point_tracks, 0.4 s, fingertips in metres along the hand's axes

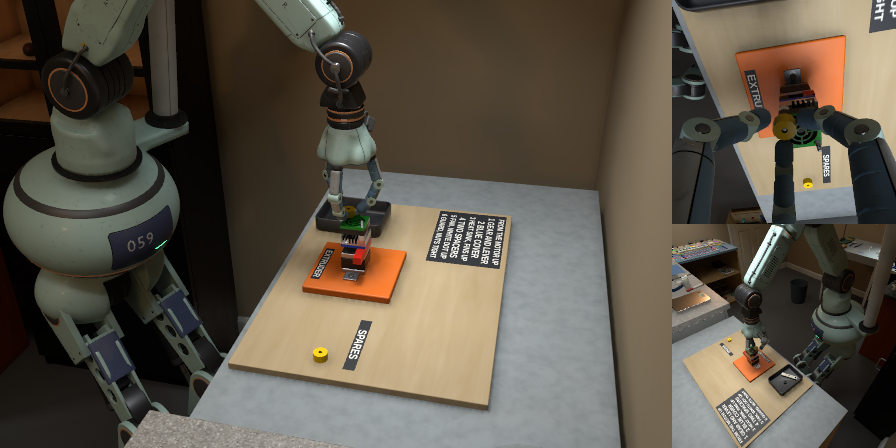R 21 -30 1226, 3 87 49, 58 38 -72, 27, tips 0 -22 146, 18 11 146, -19 11 146. Base. Camera 717, -3 -87 -49
0: (345.4, 139.1, 1.168)
1: (339.1, 200.3, 1.243)
2: (355.7, 210.4, 1.209)
3 thumb: (0.000, -0.022, 0.146)
4 index: (0.018, 0.011, 0.146)
5 middle: (-0.019, 0.011, 0.146)
base: (0.000, 0.000, 0.000)

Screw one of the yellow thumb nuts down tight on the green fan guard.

0: (345.2, 139.5, 1.168)
1: (333.2, 205.9, 1.227)
2: (361.4, 205.3, 1.225)
3 thumb: (0.000, -0.021, 0.146)
4 index: (0.019, 0.011, 0.146)
